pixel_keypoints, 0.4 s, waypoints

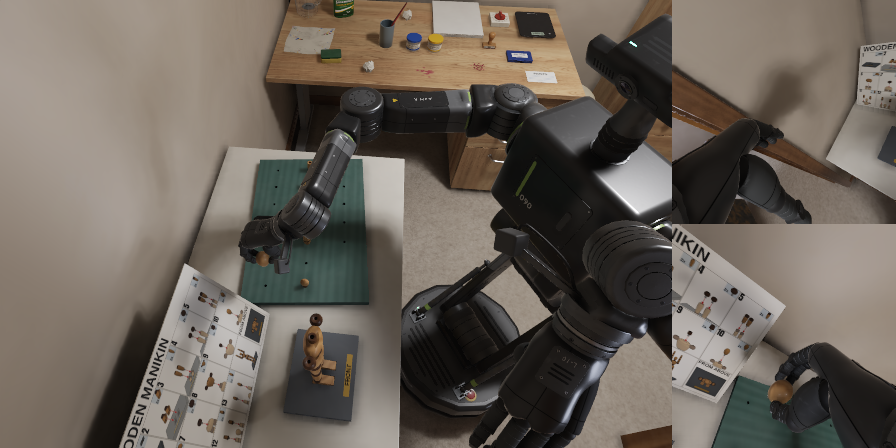R -166 77 920, -3 53 85, -97 -21 9, 24, tips 14 27 124, 24 65 125, 6 66 125, -10 43 56, -22 42 51. L 199 210 486, 1 55 83, 58 -68 44, 96, tips 15 12 123, 21 -106 124, 4 -106 125, -13 -107 122, -28 -104 102. Base. Camera 1050, -1 -55 -83

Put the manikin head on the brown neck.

R445565344456605365442605360t501515496i499493498m501494498r500500500l500500500 L706723498 B500500500
